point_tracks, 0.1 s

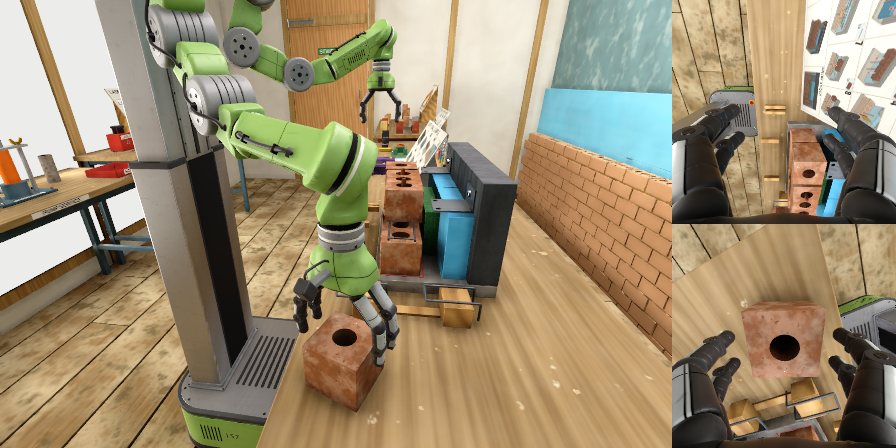R 13 160 478, 4 92 40, -84 -18 50, 110, tips 18 -63 146, 18 63 146, -18 63 147, -18 -63 147. L 155 -371 1139, 3 92 40, 98 4 -17, 98, tips 18 57 146, 18 -57 146, -18 -56 147, -18 57 146. Base. Camera 1167, -3 -92 -40
0: (341.3, 260.8, 0.430)
1: (384.3, 348.2, 0.445)
2: (308.5, 317.0, 0.510)
3: (0.018, -0.063, 0.146)
4: (0.018, 0.063, 0.146)
5: (-0.018, 0.063, 0.147)
6: (-0.018, -0.063, 0.147)
10: (380.1, 80.2, 1.091)
11: (396.3, 117.3, 1.129)
12: (362.4, 117.7, 1.149)
13: (0.018, 0.057, 0.146)
14: (0.018, -0.057, 0.146)
15: (-0.018, -0.056, 0.147)
16: (-0.018, 0.057, 0.146)
base: (0.000, 0.000, 0.000)

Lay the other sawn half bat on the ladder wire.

0: (341.5, 268.8, 0.435)
1: (384.2, 354.9, 0.450)
2: (309.1, 323.4, 0.516)
5: (-0.018, 0.063, 0.146)
6: (-0.018, -0.063, 0.146)
10: (380.1, 80.2, 1.091)
11: (396.3, 117.3, 1.128)
12: (362.4, 117.7, 1.149)
